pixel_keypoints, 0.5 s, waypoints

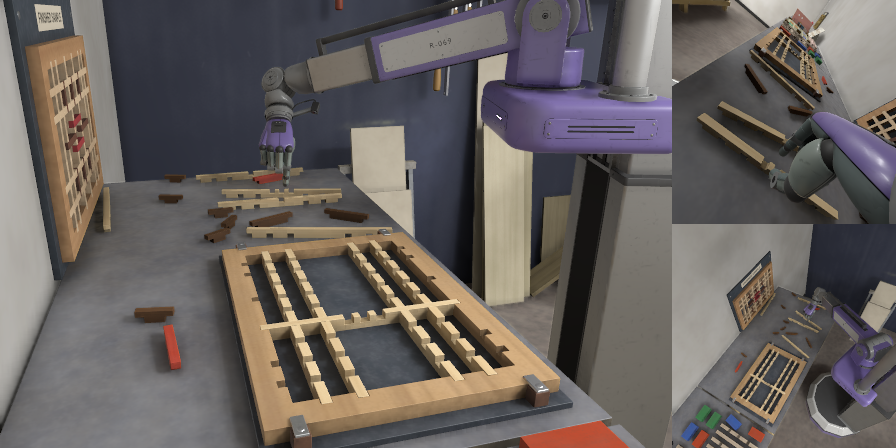R -116 -105 1336, 0 94 33, 3 33 -94, 7, tips 15 29 122, 15 66 123, 7 36 87, -9 31 78, -18 32 70. Base. Camera 1202, 0 -94 -34

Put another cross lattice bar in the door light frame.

R447362503449436501449439506t500500500i500500500m500500500r500500500l501500500
